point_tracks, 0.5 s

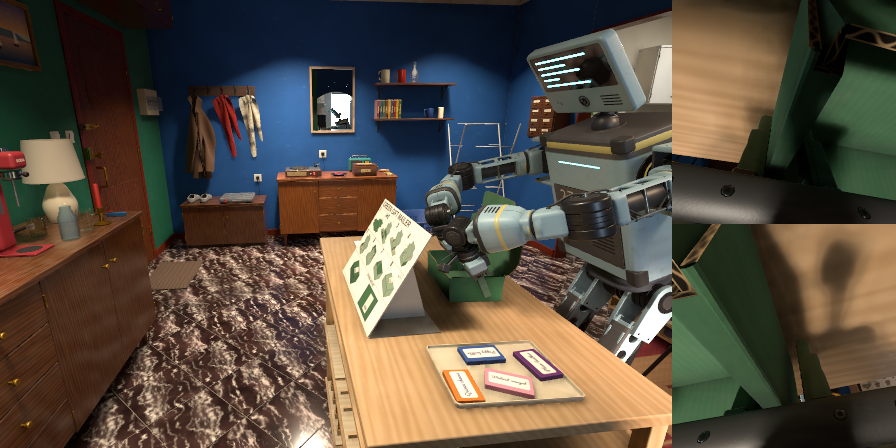R 440 148 1319, 43 87 26, -4 -27 96, 26. L 441 198 1096, 45 85 27, -3 -28 96, 25. Base. Camera 1351, -1 -96 -28
0: (445.7, 235.4, 1.288)
1: (459.6, 266.4, 1.298)
2: (455.1, 261.7, 1.341)
10: (468.5, 256.0, 1.064)
11: (479.6, 285.9, 1.118)
12: (485.8, 292.8, 1.074)
base: (0.000, 0.000, 0.000)

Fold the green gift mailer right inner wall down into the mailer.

0: (445.0, 237.3, 1.292)
1: (459.6, 267.9, 1.301)
2: (455.2, 263.1, 1.345)
10: (469.1, 257.5, 1.057)
11: (481.9, 289.0, 1.100)
12: (485.6, 293.2, 1.074)
